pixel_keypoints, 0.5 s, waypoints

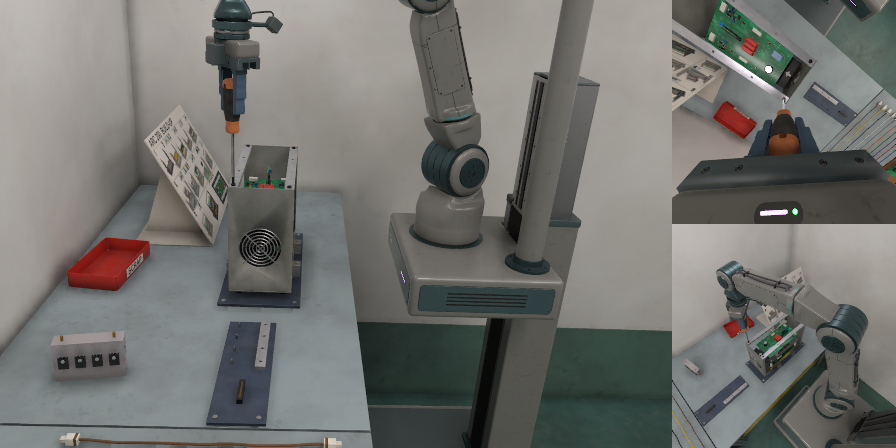R -193 -221 1136, -5 92 38, 66 32 -68, 31. Base. Camera 639, 6 -92 -38

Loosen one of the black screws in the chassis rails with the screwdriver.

R396227501387324493406328509 B500500500
